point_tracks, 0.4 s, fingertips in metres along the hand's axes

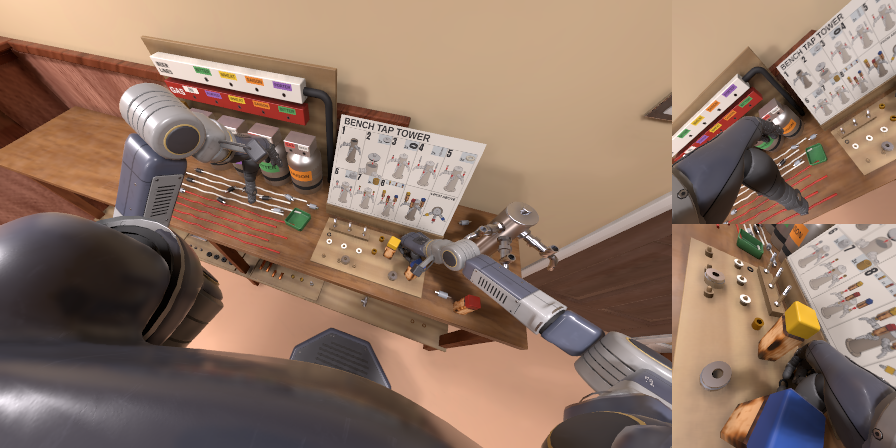R 239 110 784, 0 53 85, -51 -73 46, 4, tips 18 32 106, 18 58 108, 6 43 74, -10 40 65, -21 39 59. L -161 -102 510, 0 53 84, -33 80 -50, 96, tips 15 12 123, 21 -106 124, 4 -106 125, -13 -107 122, -28 -104 102. Base. Camera 1508, 0 -53 -85
0: (413.6, 238.2, 0.682)
1: (405.6, 257.3, 0.778)
2: (401.2, 251.8, 0.789)
3 thumb: (0.018, 0.032, 0.106)
4 index: (0.018, 0.058, 0.108)
5 middle: (0.006, 0.043, 0.074)
6 ring: (-0.010, 0.040, 0.065)
7 little: (-0.021, 0.039, 0.059)
10: (246.7, 131.9, 0.409)
11: (250.9, 197.0, 0.481)
12: (276.2, 161.5, 0.539)
13 thumb: (0.015, 0.012, 0.123)
14 index: (0.021, -0.106, 0.124)
15 middle: (0.004, -0.106, 0.125)
16 ring: (-0.013, -0.107, 0.122)
17 little: (-0.028, -0.104, 0.102)
base: (0.000, 0.000, 0.000)

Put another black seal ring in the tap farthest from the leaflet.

0: (416.1, 234.6, 0.662)
1: (407.2, 254.1, 0.759)
2: (403.4, 249.5, 0.769)
3 thumb: (0.018, 0.036, 0.104)
4 index: (0.018, 0.054, 0.106)
5 middle: (0.006, 0.044, 0.068)
6 ring: (-0.010, 0.040, 0.061)
7 little: (-0.020, 0.039, 0.055)
10: (246.8, 131.9, 0.409)
11: (250.9, 197.0, 0.481)
12: (276.2, 161.5, 0.539)
